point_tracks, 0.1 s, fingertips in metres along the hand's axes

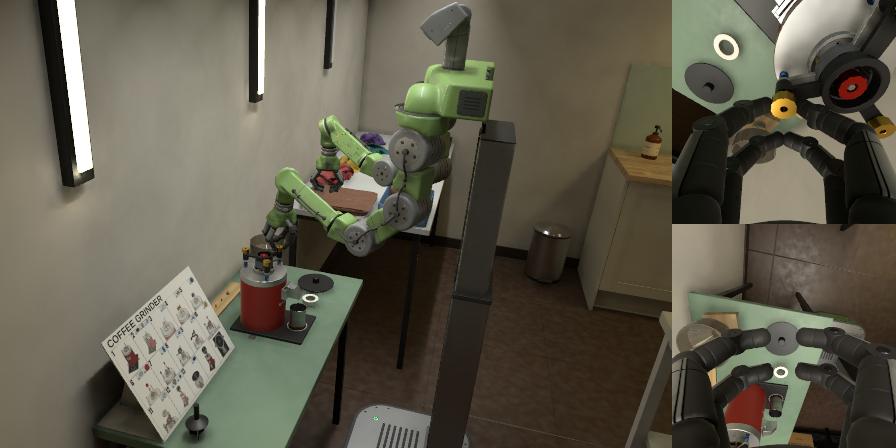R -37 -127 2201, -6 92 40, 100 8 -2, 20, tips 19 -18 131, 18 18 130, -18 18 130, -18 -18 130. L -195 64 1876, -19 78 60, -86 15 -48, 18, tips 18 17 146, 18 -18 147, -18 -6 143, -18 6 143. Base. Camera 1811, 7 -92 -40
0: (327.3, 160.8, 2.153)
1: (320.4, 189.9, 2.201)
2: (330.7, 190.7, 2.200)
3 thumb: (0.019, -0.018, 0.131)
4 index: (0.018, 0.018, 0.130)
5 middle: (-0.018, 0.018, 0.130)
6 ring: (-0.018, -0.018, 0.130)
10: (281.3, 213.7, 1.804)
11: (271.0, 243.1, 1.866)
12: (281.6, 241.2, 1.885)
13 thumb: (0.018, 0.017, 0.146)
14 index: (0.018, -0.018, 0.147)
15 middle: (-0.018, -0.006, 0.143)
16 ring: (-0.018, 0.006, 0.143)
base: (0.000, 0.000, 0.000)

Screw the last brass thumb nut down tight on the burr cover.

0: (327.4, 160.8, 2.152)
1: (320.5, 189.9, 2.201)
2: (330.7, 190.7, 2.200)
10: (278.8, 213.9, 1.800)
11: (275.5, 242.0, 1.876)
12: (282.6, 242.3, 1.877)
13 thumb: (0.018, 0.006, 0.142)
14 index: (0.018, 0.000, 0.140)
15 middle: (-0.018, -0.001, 0.140)
16 ring: (-0.018, 0.001, 0.140)
